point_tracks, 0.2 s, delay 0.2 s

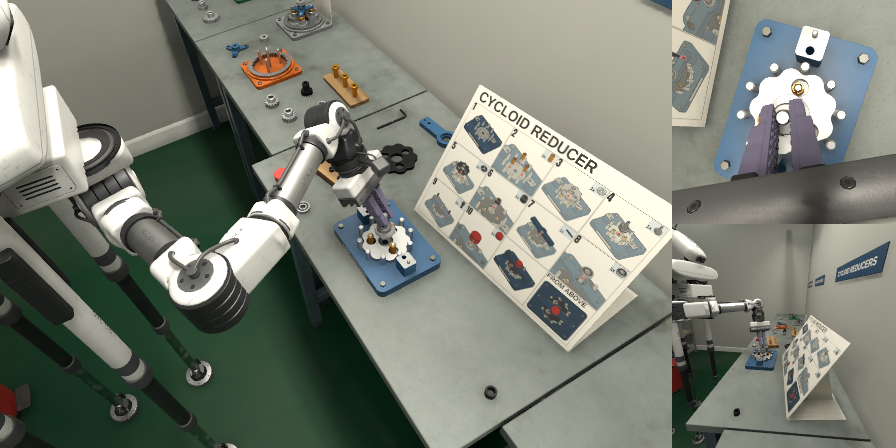R 94 -16 962, 49 73 48, -53 69 -50, 11. Base. Camera 846, -9 -63 -77
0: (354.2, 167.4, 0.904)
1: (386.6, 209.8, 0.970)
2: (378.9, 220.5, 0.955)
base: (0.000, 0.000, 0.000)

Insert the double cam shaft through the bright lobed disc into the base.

0: (354.6, 171.3, 0.912)
1: (385.4, 215.0, 0.975)
2: (380.5, 221.8, 0.965)
